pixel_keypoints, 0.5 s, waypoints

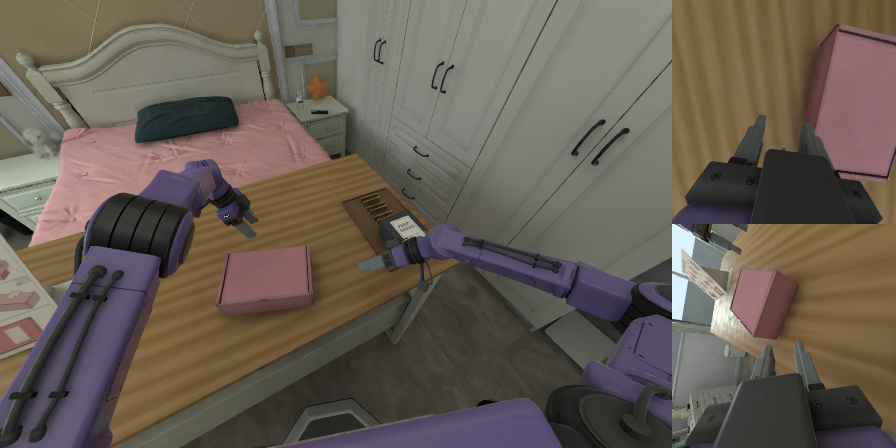R 83 115 665, -83 34 44, 46 -3 89, 30. L -262 9 745, 31 60 74, 13 74 -66, 50. Base. Head -9 48. Camera 688, 0 -67 -75

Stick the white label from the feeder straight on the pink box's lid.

R615557562570543551571551546 L391464500 B500500500
